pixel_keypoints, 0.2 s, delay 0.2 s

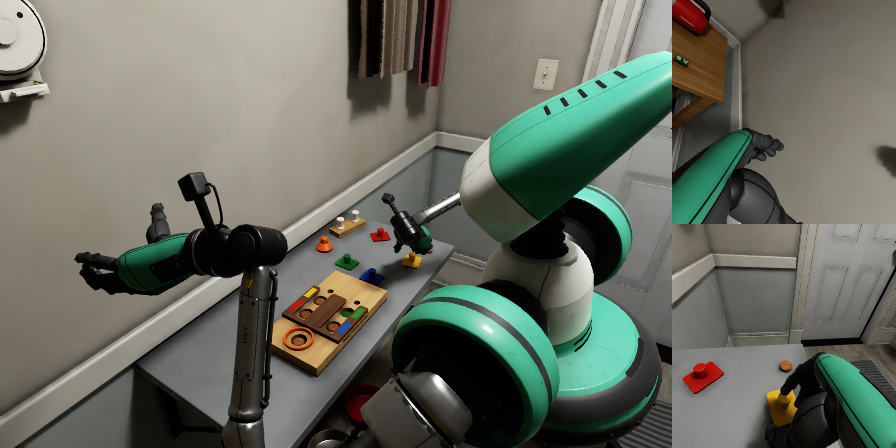R 203 67 1283, -26 51 82, 86 -26 43, 23, tips 15 20 125, 15 74 126, 7 43 74, -10 41 66, -21 39 59. L -299 16 612, -66 -34 68, 69 -62 37, 96, tips 15 12 123, 21 -106 124, 4 -106 125, -13 -107 122, -28 -104 102. Base. Camera 771, -1 -87 -50

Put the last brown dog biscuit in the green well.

R602497545581528546595522542t500499500i500500500m500500500r500500500l500500500 L320567500 B500500500
